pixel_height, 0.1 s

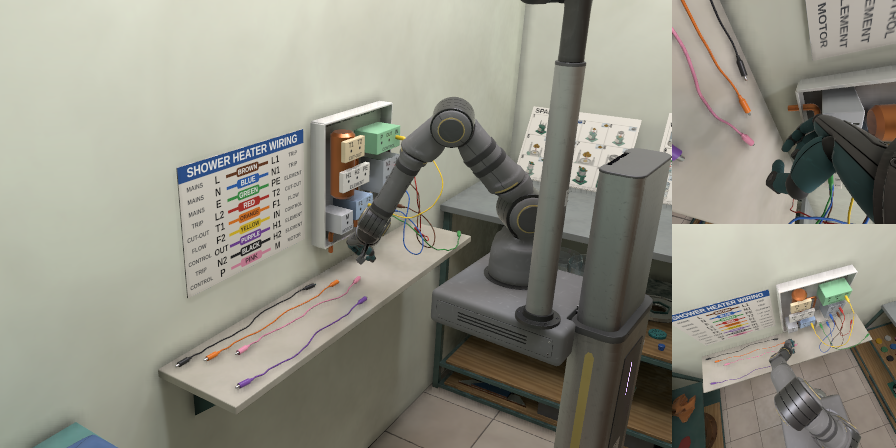R 83 744 1643, 37 84 40, -68 -5 73, 7, tips 15 25 90, 15 53 92, 6 36 62. Base. Camera 835, 0 37 93, 100 -1 0

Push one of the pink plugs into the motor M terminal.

R359264059501480492501t499500500i500500500m500501500 B500500500
